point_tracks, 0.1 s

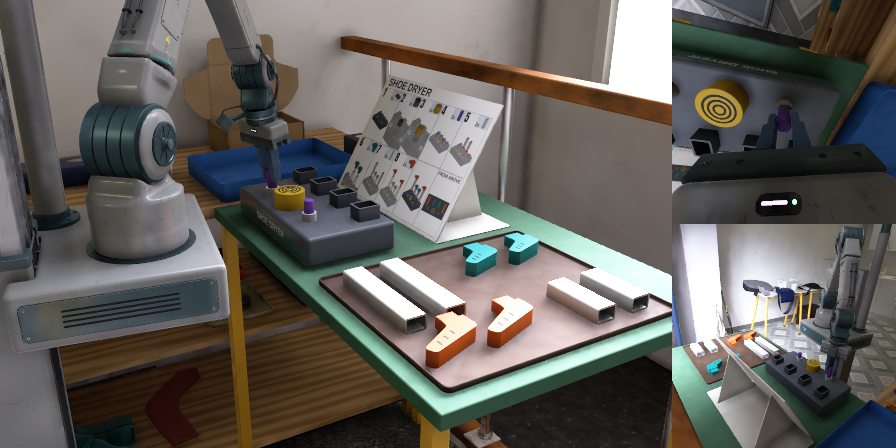R -138 -107 1517, 12 88 45, -69 -25 68, 19. Base. Camera 560, -2 -93 -36
0: (260.8, 119.7, 1.463)
1: (276.0, 174.9, 1.504)
2: (264.6, 171.2, 1.530)
base: (0.000, 0.000, 0.000)

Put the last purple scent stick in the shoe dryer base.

0: (264.2, 119.2, 1.468)
1: (275.5, 175.1, 1.507)
2: (265.7, 171.8, 1.529)
